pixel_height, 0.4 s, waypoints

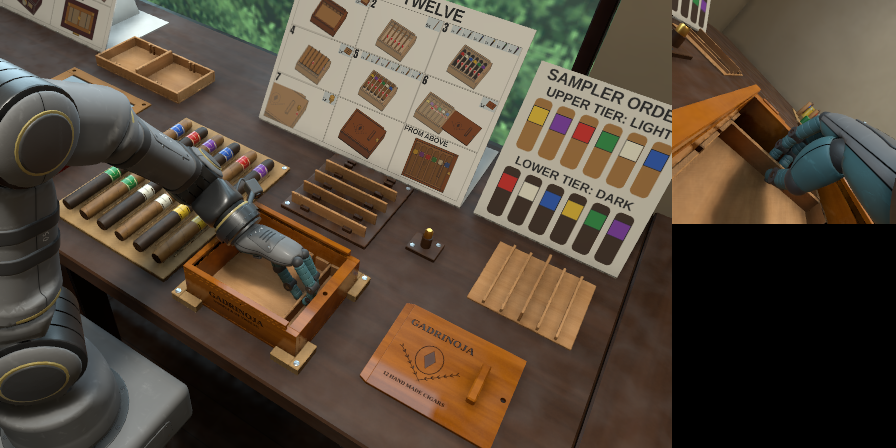R 6 636 499, 38 89 -25, 72 -46 -52, 9, tips 13 28 104, 20 49 106, 5 50 105. Base. Camera 656, 6 71 71, 100 -8 0

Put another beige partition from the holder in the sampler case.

R299272049498492505501t500501500i500502500m501500500
